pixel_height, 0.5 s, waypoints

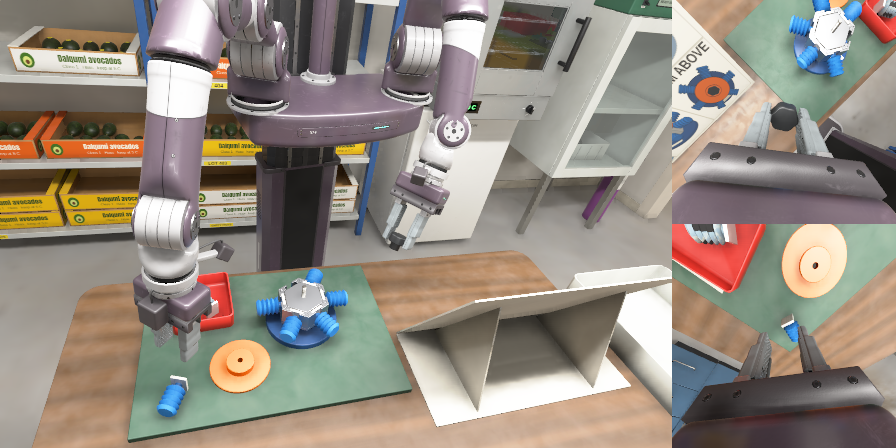R -179 539 382, -5 100 -6, 90 2 -44, 39. L 183 487 624, -27 90 -34, -77 1 64, 36. Base. Camera 656, 7 60 80, 99 -12 0

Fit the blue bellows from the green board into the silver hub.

R170376088504461517500 L398237169500500500464 B500500500
